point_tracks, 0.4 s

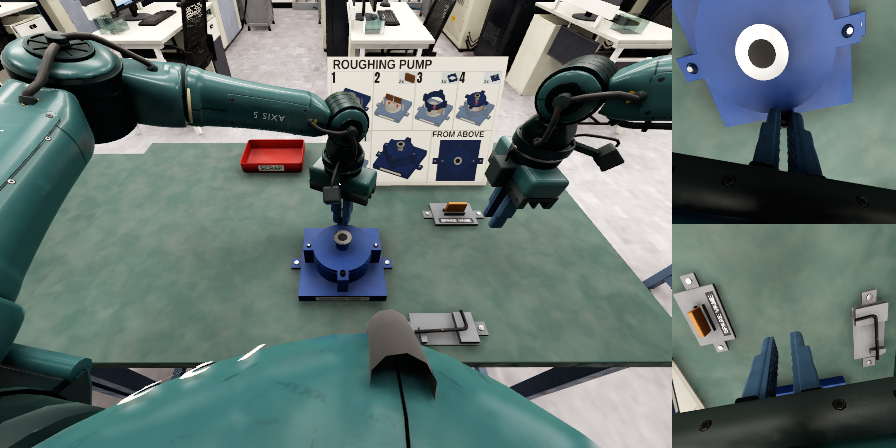R 271 -14 467, 0 66 75, 0 75 -66, 14. L 12 -14 556, 0 67 74, -90 -32 29, 9. Base. Head 10 49. Camera 487, 0 -66 -75
0: (531.8, 155.5, 0.376)
1: (490.0, 207.6, 0.478)
2: (497.7, 222.4, 0.456)
10: (342.0, 167.7, 0.467)
11: (334.4, 213.9, 0.560)
12: (347.3, 218.3, 0.552)
base: (0.000, 0.000, 0.000)
head: (0.170, 0.852)

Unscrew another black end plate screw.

0: (531.8, 155.2, 0.376)
1: (490.0, 207.4, 0.478)
2: (497.6, 222.2, 0.455)
10: (341.6, 167.5, 0.467)
11: (336.2, 217.5, 0.553)
12: (344.6, 214.0, 0.560)
head: (0.170, 0.851)
